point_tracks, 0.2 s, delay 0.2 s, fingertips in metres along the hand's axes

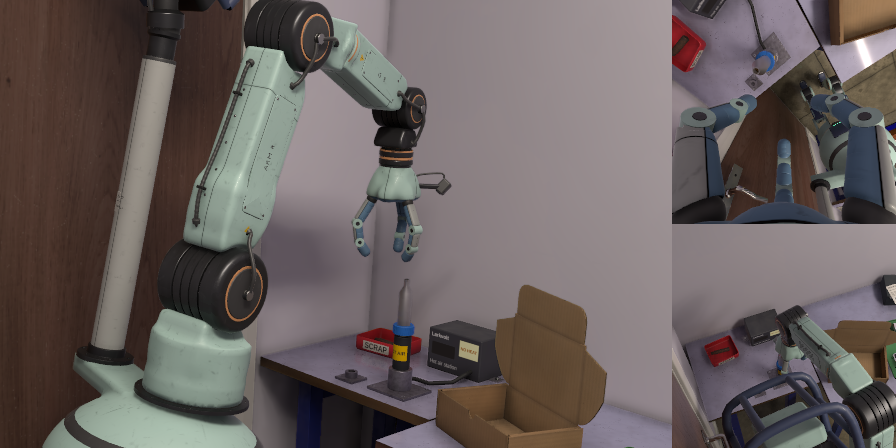R 96 44 1827, -5 98 18, -38 14 -91, 70, tips 0 -43 146, 37 21 146, -37 22 147. Base. Camera 633, 6 -98 -17
0: (393.5, 181.1, 1.806)
1: (397.4, 243.9, 1.868)
2: (380.5, 252.3, 1.786)
3 thumb: (0.000, -0.043, 0.146)
4 index: (0.037, 0.021, 0.146)
5 middle: (-0.037, 0.022, 0.147)
base: (0.000, 0.000, 0.000)

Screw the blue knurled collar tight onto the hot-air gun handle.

done
